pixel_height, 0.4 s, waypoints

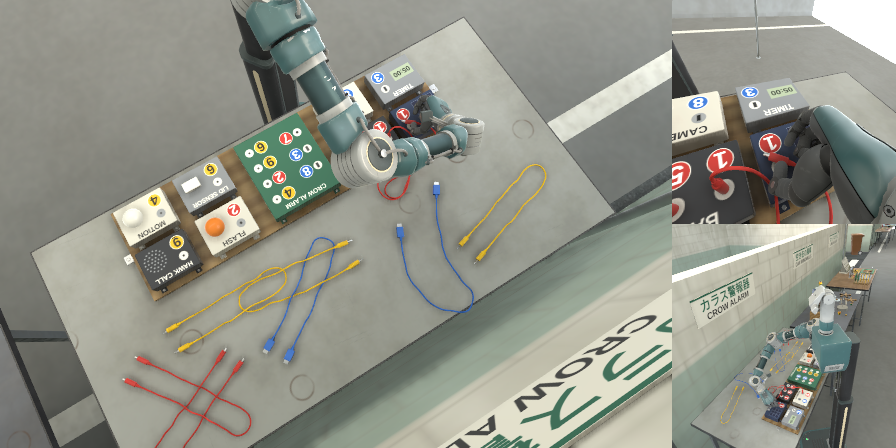R 207 1131 564, -50 86 8, 17 1 99, 12, tips 18 28 107, 18 66 107, 7 44 75, -10 41 66, -21 39 59. Base. Camera 1187, 0 97 24, 100 0 0

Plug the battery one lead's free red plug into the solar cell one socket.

R411121046500500500501t500500500m500500500r500500500l500500500 B500500500
